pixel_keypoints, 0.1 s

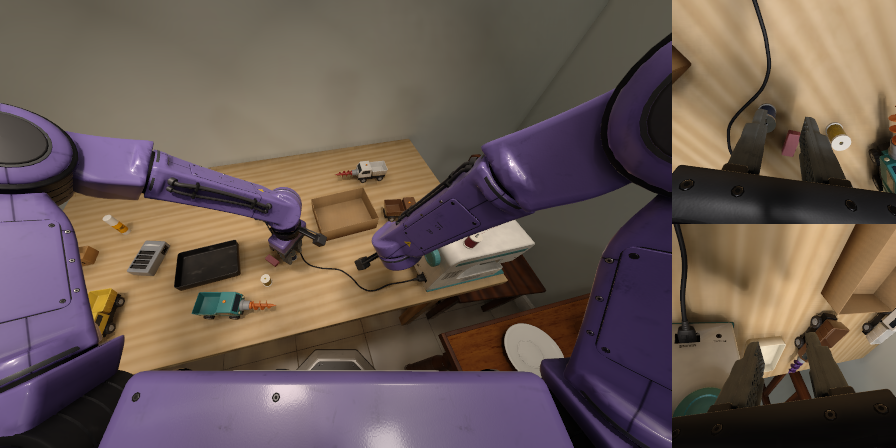R 161 49 614, 23 5 97, -65 -73 19, 44. L -127 87 650, -6 58 81, -52 68 -52, 35. Base. Head 0 55. Camera 1463, 0 -57 -82

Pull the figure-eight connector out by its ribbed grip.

R552545511568560487554531504 L450518506452561507463539505
